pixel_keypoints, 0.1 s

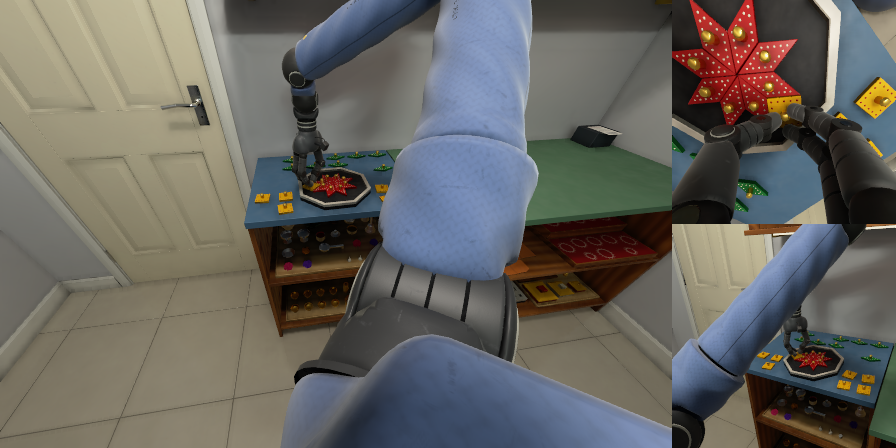R -92 -164 896, -1 77 64, -69 46 -56, 3, tips 0 -14 177, 15 13 178, -15 9 177. Base. Head -64 39. Camera 1271, 0 -77 -63

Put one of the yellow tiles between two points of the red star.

R472384501475431498472433505t500503499i500495498m500500500 B500500500
